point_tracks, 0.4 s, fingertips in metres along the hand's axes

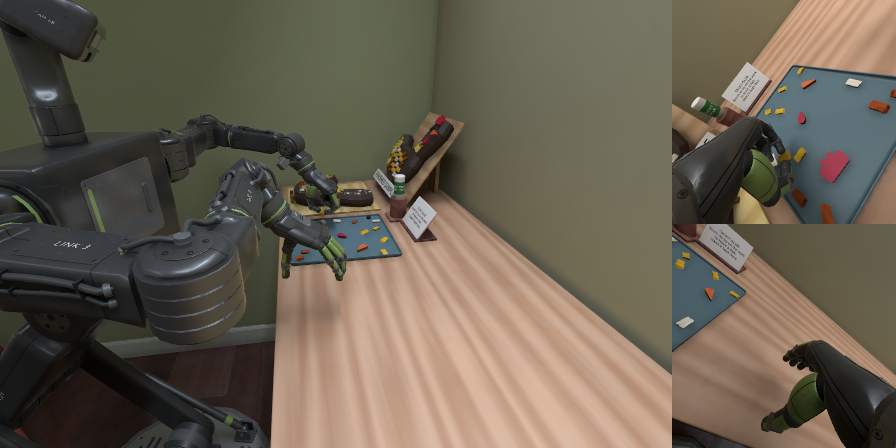R -48 93 708, 3 91 41, 100 -6 5, 88, tips 15 -5 124, 21 98 125, 4 98 126, -12 99 122, -28 99 105. L -40 -29 1076, -3 90 43, -95 -15 26, 2, tips 18 -34 106, 18 -59 108, 7 -44 65, -9 -40 59, -21 -41 53. Base. Camera 461, -4 -91 -41
0: (307.1, 214.1, 0.659)
1: (283.7, 271.5, 0.705)
2: (338.1, 267.9, 0.711)
3 thumb: (0.015, -0.005, 0.124)
4 index: (0.021, 0.098, 0.125)
5 middle: (0.004, 0.098, 0.126)
6 ring: (-0.012, 0.099, 0.122)
7 little: (-0.028, 0.099, 0.105)
10: (322.3, 175.2, 1.024)
11: (318.3, 212.7, 1.079)
12: (325.3, 213.8, 1.073)
13 thumb: (0.018, -0.034, 0.106)
14 index: (0.018, -0.059, 0.108)
15 middle: (0.007, -0.044, 0.065)
16 ring: (-0.009, -0.040, 0.059)
17 little: (-0.021, -0.041, 0.053)
base: (0.000, 0.000, 0.000)

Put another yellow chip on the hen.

0: (307.3, 214.5, 0.659)
1: (283.8, 271.8, 0.705)
2: (338.1, 268.2, 0.711)
5 middle: (0.004, 0.099, 0.125)
7 little: (-0.028, 0.100, 0.105)
10: (315.8, 159.1, 1.114)
11: (310.4, 194.6, 1.166)
12: (316.5, 195.3, 1.165)
13 thumb: (0.019, -0.038, 0.104)
14 index: (0.019, -0.056, 0.106)
15 middle: (0.007, -0.045, 0.064)
16 ring: (-0.010, -0.041, 0.058)
17 little: (-0.021, -0.041, 0.052)
